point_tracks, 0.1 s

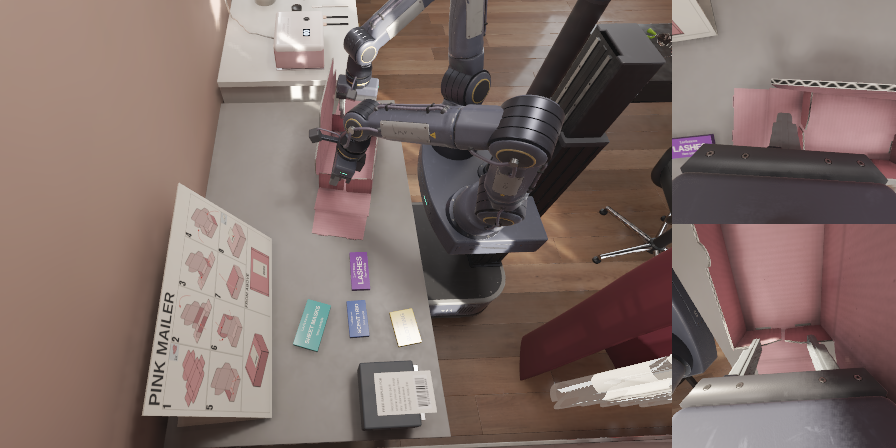R 57 -324 1123, -2 51 86, -99 -14 6, 66. L -4 -113 970, -28 46 84, 15 -85 51, 0. Base. Camera 878, 1 -51 -86
0: (357.0, 80.2, 1.020)
1: (368.6, 115.7, 1.120)
2: (340.0, 112.2, 1.126)
10: (347.9, 150.1, 0.869)
11: (333.9, 175.9, 0.975)
12: (332.7, 182.1, 0.965)
base: (0.000, 0.000, 0.000)

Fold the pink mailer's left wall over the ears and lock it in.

0: (357.2, 83.2, 1.027)
1: (368.1, 118.1, 1.128)
2: (340.1, 114.5, 1.133)
10: (343.2, 168.0, 0.840)
11: (335.4, 194.1, 0.948)
12: (334.2, 200.6, 0.938)
